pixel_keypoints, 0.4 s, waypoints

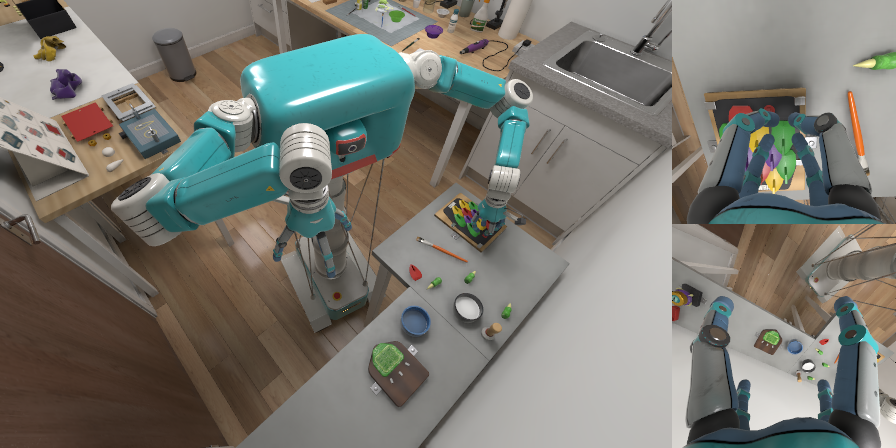R -42 31 609, -1 55 84, 89 -38 26, 126, tips 0 -73 123, 72 0 123, 0 72 123, -72 0 123. L 488 16 1064, 11 66 74, -12 75 -65, 28, tips 0 16 123, 16 0 123, 0 -26 127, -22 0 126. Base. Camera 965, 1 -55 -83

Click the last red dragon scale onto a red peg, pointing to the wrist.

R473465500 L614493454607538461607524455t500500500i500500500m500509497r506500497
